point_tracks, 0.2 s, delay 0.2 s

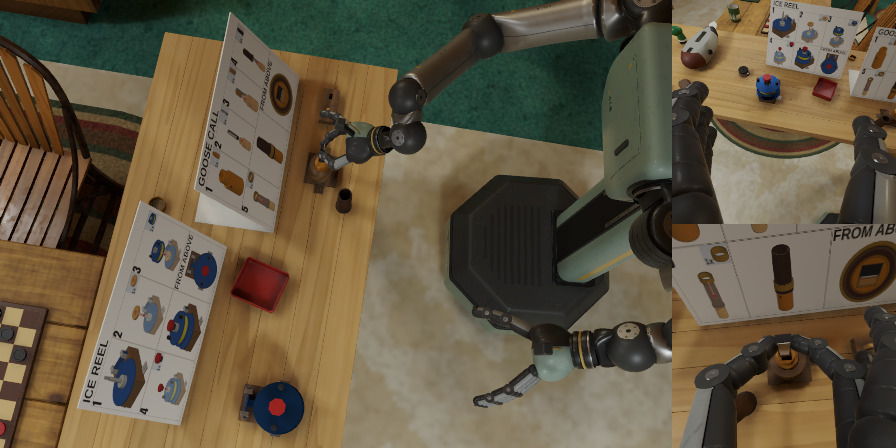R -24 -172 1609, -74 4 67, 19 -95 26, 8, tips 0 -14 144, 23 77 145, 0 12 146, -23 78 145. L 249 222 1186, -88 15 45, 0 -95 31, 126, tips 0 76 145, 23 -74 147, 0 -74 147, -23 -74 147. Base. Camera 1650, 3 -27 -96
0: (364.7, 141.5, 1.528)
1: (323.1, 153.3, 1.605)
2: (325.5, 142.0, 1.613)
3: (0.000, -0.014, 0.144)
4: (0.023, 0.077, 0.145)
5: (0.000, 0.012, 0.146)
6: (-0.023, 0.078, 0.145)
10: (556.0, 350.6, 1.133)
11: (480.2, 312.3, 1.209)
12: (486.0, 400.0, 1.163)
13: (0.000, 0.076, 0.145)
14: (0.023, -0.074, 0.147)
15: (0.000, -0.074, 0.147)
16: (-0.023, -0.074, 0.147)
base: (0.000, 0.000, 0.000)

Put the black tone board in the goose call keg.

0: (364.1, 142.3, 1.534)
1: (323.1, 152.5, 1.612)
2: (324.8, 144.5, 1.618)
3: (0.000, 0.000, 0.138)
5: (0.000, -0.011, 0.135)
10: (555.8, 350.7, 1.133)
11: (480.0, 312.5, 1.209)
12: (485.7, 400.2, 1.164)
